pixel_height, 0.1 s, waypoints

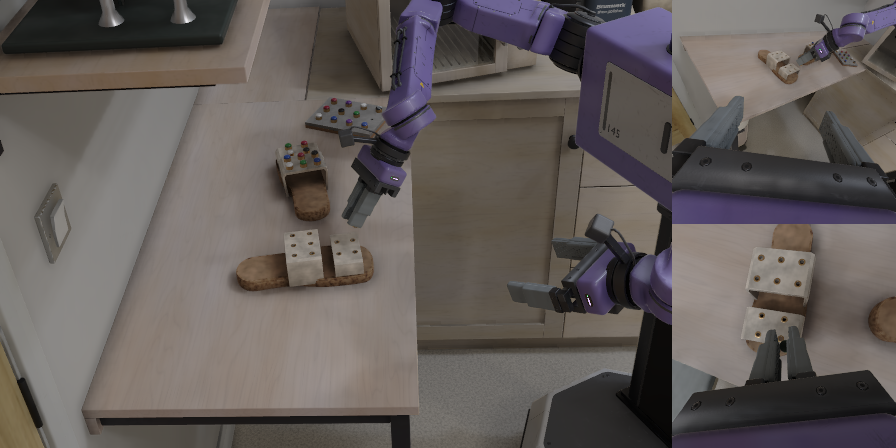R -34 931 1275, -51 83 -24, -43 0 90, 14. L 221 769 908, -64 38 66, 69 -9 72, 94. Camera 1024, -4 59 80, 100 7 0

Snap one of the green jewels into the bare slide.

R351234083500500500486 L540269255
